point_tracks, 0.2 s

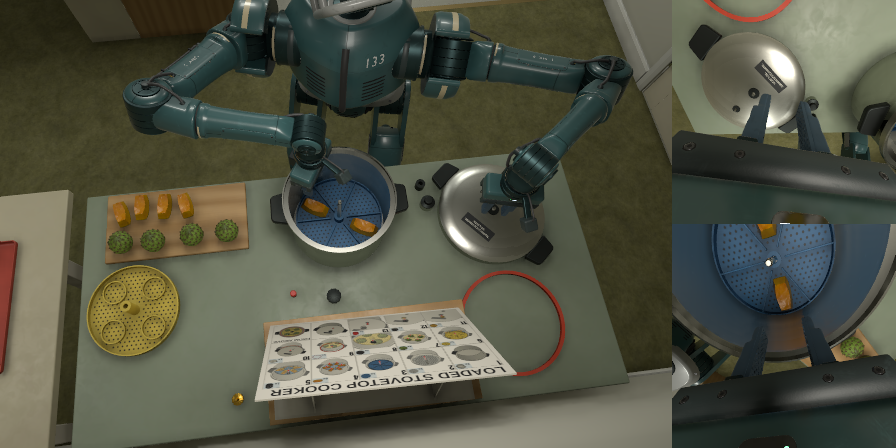R -53 -97 1073, -1 34 94, -40 86 -31, 42. L 345 -33 1016, -2 34 94, -99 -12 3, 32. Base. Camera 1962, 1 -34 -94
0: (309.8, 156.0, 0.960)
1: (317.5, 169.5, 1.083)
2: (306.1, 192.1, 1.064)
10: (515.1, 184.9, 0.903)
11: (482.3, 206.3, 1.017)
12: (506.1, 209.2, 1.015)
base: (0.000, 0.000, 0.000)

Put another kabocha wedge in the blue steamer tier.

0: (293.0, 149.5, 0.936)
1: (303.6, 164.4, 1.058)
2: (290.1, 186.8, 1.039)
10: (515.1, 184.8, 0.903)
11: (482.3, 206.3, 1.016)
12: (506.1, 209.2, 1.015)
